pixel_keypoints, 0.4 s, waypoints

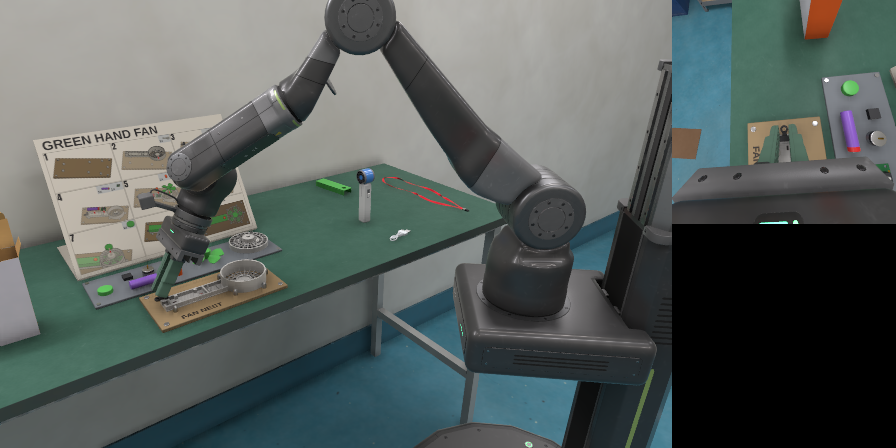R -318 116 922, -42 90 8, -59 -33 74, 13. Base. Camera 1335, 0 -91 -41

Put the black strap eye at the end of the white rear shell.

R353507502329599506325592496 B500500500
